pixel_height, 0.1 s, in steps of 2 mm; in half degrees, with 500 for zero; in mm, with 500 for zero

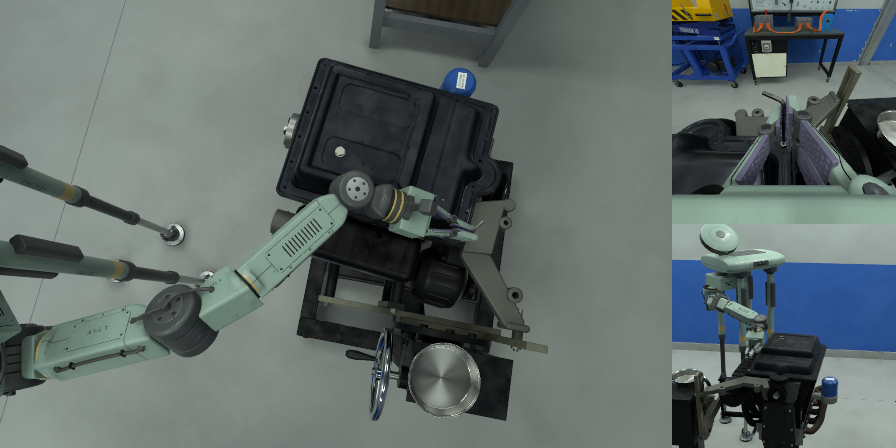R 249 865 132, 91 32 -25, -27 0 -96, 4. Camera 1885, 0 99 17, 100 0 0

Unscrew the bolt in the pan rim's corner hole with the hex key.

R463231508500500500496
